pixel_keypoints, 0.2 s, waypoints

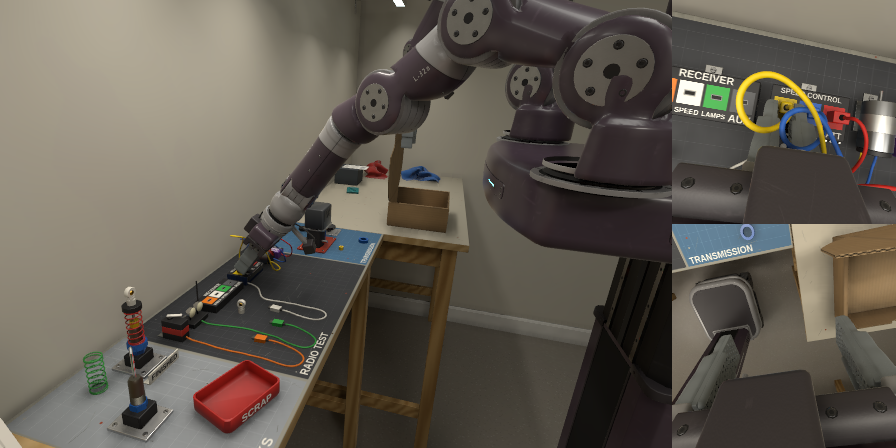R 200 -228 1078, -5 94 33, 27 -31 91, 94. L -202 90 867, -59 70 40, 26 -30 92, 13. Base. Camera 1281, 4 -94 -33

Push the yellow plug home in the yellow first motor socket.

R576307501569379500573372501 L438501497412554495407561502 B500500500
